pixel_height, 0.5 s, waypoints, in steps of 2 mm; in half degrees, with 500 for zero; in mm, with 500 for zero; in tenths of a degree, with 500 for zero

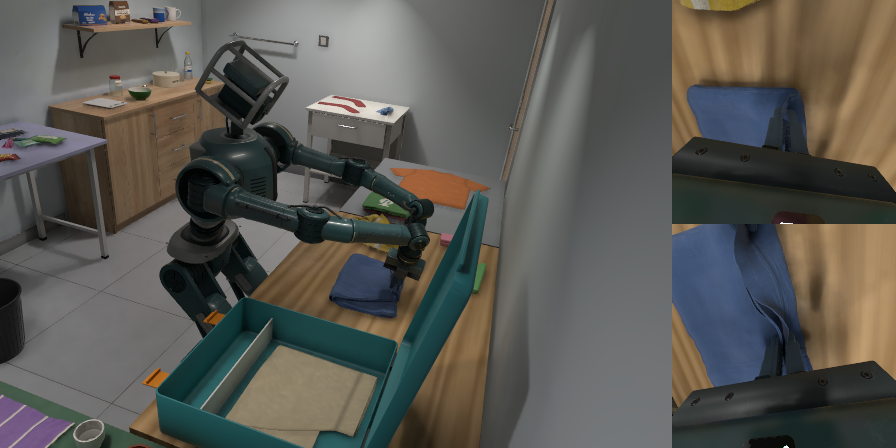R 255 816 1253, -12 96 26, 94 19 -28, 6. L 283 817 1393, -19 98 6, 83 19 -52, 5. Base. Camera 1646, 4 45 89, 100 -9 0

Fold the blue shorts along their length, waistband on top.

R394285413500500500499 L398263413500500501495 B500500500
